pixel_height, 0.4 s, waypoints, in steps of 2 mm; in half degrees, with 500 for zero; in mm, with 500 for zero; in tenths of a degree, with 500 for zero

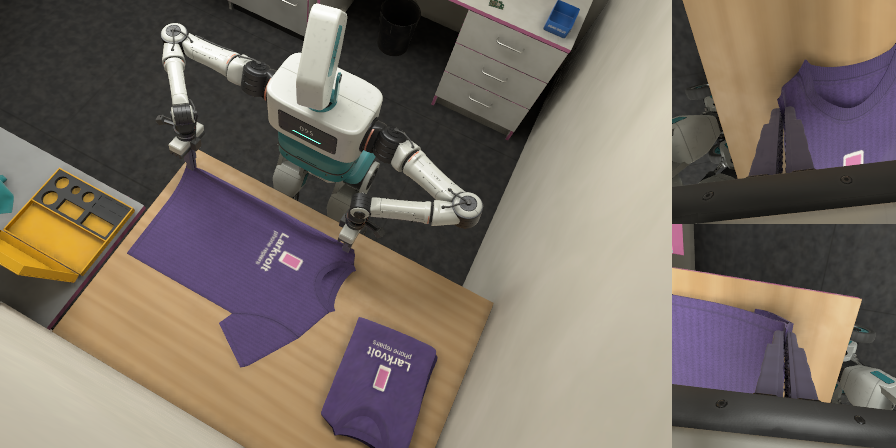R -383 1587 921, -6 99 -11, 47 12 88, 3. L 162 1586 630, -6 99 -11, -47 -12 -87, 5. Base. Camera 2456, 7 91 41, 100 -8 0

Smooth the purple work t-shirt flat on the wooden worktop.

R194163427507500497497 L348244427506500497502 B500500500
